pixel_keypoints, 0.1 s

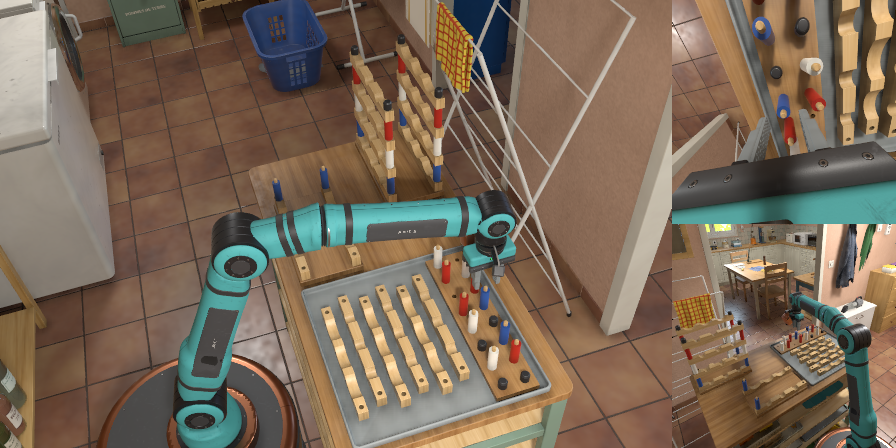R 358 135 1703, 8 70 71, -96 26 -14, 42. Base. Camera 2300, -8 -70 -71

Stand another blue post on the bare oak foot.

R652534502 B500500500
